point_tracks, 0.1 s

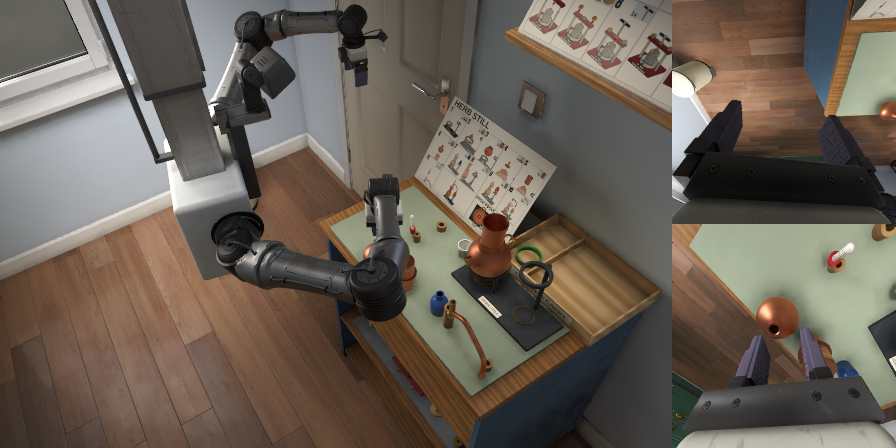R 131 10 1483, 8 51 86, 100 -7 -4, 40. L 62 -473 1702, 8 68 73, 30 68 -67, 94. Base. Camera 2115, -8 -68 -73
0: (382.7, 202.9, 1.380)
1: (371.8, 227.3, 1.484)
2: (393.6, 225.7, 1.481)
10: (352.6, 37.2, 1.615)
11: (360.7, 81.9, 1.664)
12: (349.0, 63.9, 1.740)
base: (0.000, 0.000, 0.000)

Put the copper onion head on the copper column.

0: (376.9, 209.8, 1.403)
1: (366.3, 231.9, 1.509)
2: (387.7, 230.5, 1.507)
10: (352.7, 37.2, 1.615)
11: (360.8, 81.9, 1.665)
12: (349.1, 63.9, 1.741)
